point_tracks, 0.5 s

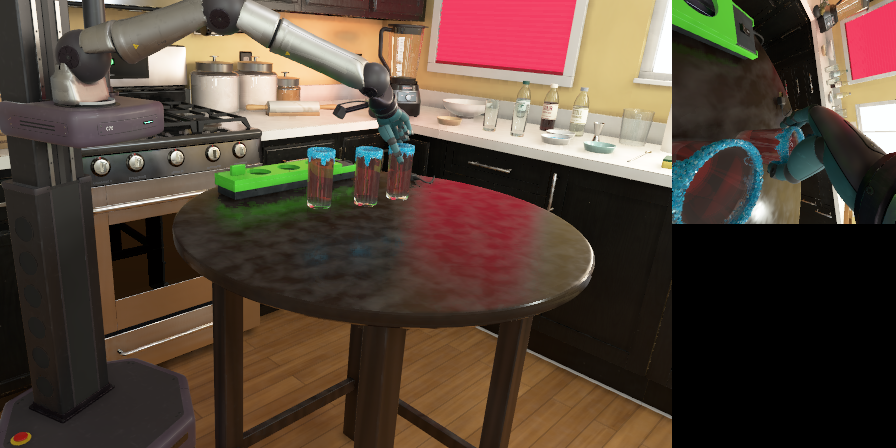R 162 -173 1415, 40 88 26, 9 -32 94, 59, tips 16 12 125, 23 90 128, 6 82 126, -10 41 59, -21 41 53. Base. Camera 1308, 6 -94 -33
0: (380.8, 110.9, 1.384)
1: (399.2, 158.1, 1.378)
2: (398.5, 151.7, 1.452)
3: (0.016, 0.012, 0.125)
4: (0.023, 0.090, 0.128)
5: (0.006, 0.082, 0.126)
6: (-0.010, 0.041, 0.059)
7: (-0.021, 0.041, 0.053)
base: (0.000, 0.000, 0.000)

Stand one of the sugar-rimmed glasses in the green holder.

0: (380.5, 110.9, 1.385)
1: (398.8, 157.4, 1.387)
2: (398.3, 152.2, 1.447)
3: (0.015, 0.030, 0.123)
4: (0.024, 0.090, 0.128)
5: (0.005, 0.067, 0.122)
6: (-0.010, 0.042, 0.056)
7: (-0.021, 0.041, 0.052)
